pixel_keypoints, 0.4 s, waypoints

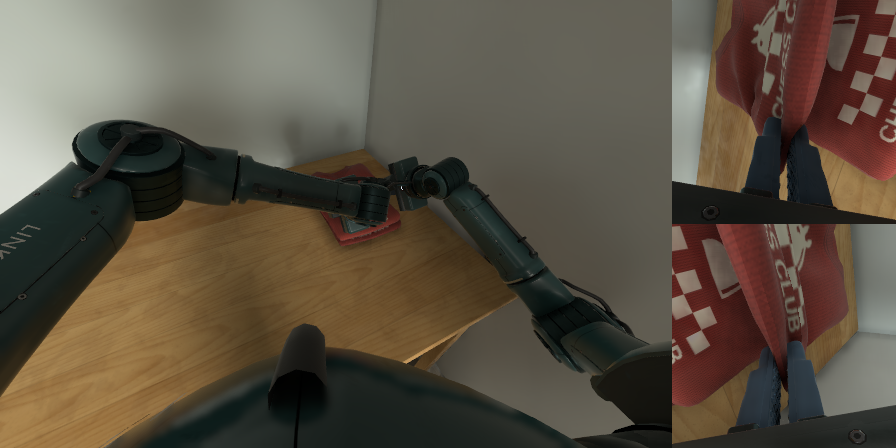R 130 -93 651, -33 -5 94, -29 -95 -15, 7. L 5 -47 608, -24 -7 97, 28 95 14, 7. Base. Head -6 46. Camera 504, 0 -70 -72

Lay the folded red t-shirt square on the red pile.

R582453492554463492551452494 L521485491506488492503477494 B500500500 E500499
